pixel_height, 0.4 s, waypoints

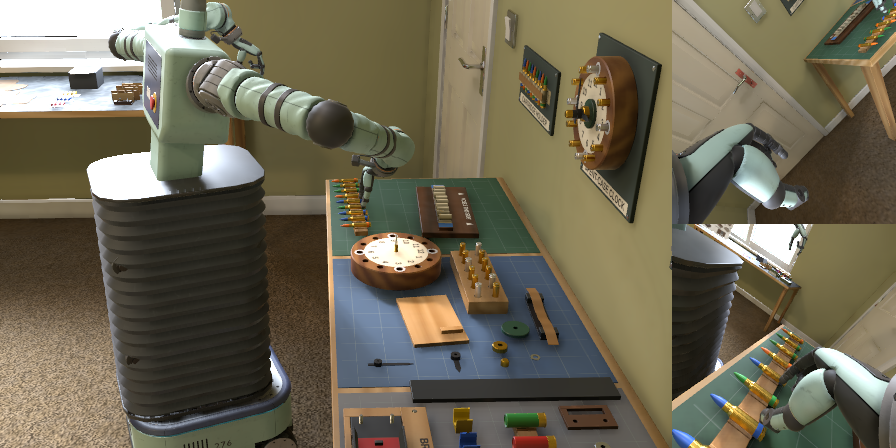R 62 714 1673, -26 96 -2, -8 -1 100, 25, tips 13 13 105, 13 64 105, 5 37 62. L -261 550 2264, 0 100 1, -100 0 -3, 26, tips 13 -12 104, 13 -66 105, 5 -36 62. Base. Camera 753, 0 42 91, 100 1 0

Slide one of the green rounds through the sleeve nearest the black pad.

R362197040500500500488t500511499i500490499m500500500 L251074203500500500501t501500500i500500500m500500500 B500500500
